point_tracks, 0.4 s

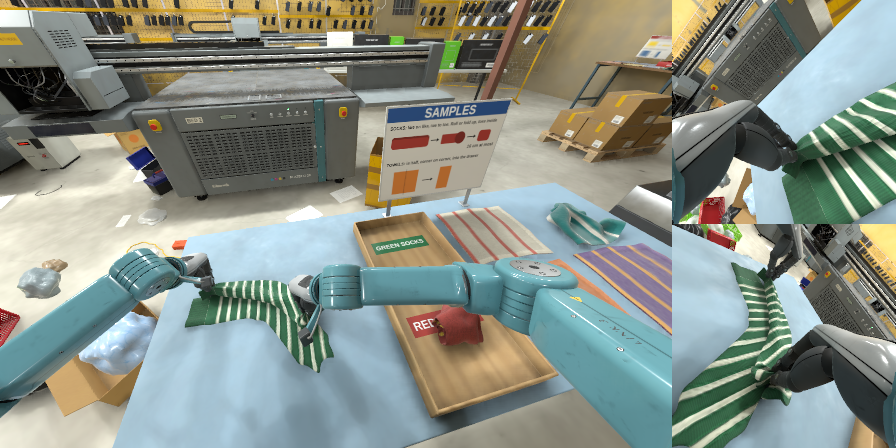R -72 206 546, 0 74 67, -69 -48 54, 0, tips 15 38 125, 22 50 126, 6 50 125. L -340 160 597, 0 74 67, 22 66 -72, 0, tips 15 -37 125, 22 -49 125, 2 -47 124. Base. Head 0 42. Camera 1384, 0 -74 -67
0: (300.2, 278.9, 0.466)
1: (308.1, 310.2, 0.540)
2: (303.0, 304.6, 0.551)
3: (0.015, 0.038, 0.125)
4: (0.022, 0.050, 0.126)
5: (0.006, 0.050, 0.125)
10: (187.4, 253.8, 0.516)
11: (206.7, 286.3, 0.590)
12: (208.2, 279.9, 0.604)
13: (0.015, -0.037, 0.125)
14: (0.022, -0.049, 0.125)
15: (0.002, -0.047, 0.124)
base: (0.000, 0.000, 0.000)
head: (-0.001, 0.735)

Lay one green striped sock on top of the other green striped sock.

0: (295.9, 294.6, 0.455)
1: (304.5, 324.3, 0.530)
2: (299.4, 318.3, 0.541)
3: (0.020, 0.077, 0.104)
4: (0.018, 0.025, 0.113)
5: (0.005, 0.038, 0.118)
10: (181.3, 267.4, 0.506)
11: (201.7, 298.7, 0.579)
12: (203.3, 291.9, 0.593)
13: (0.020, -0.074, 0.106)
14: (0.019, -0.025, 0.112)
15: (0.005, -0.037, 0.119)
head: (0.001, 0.733)
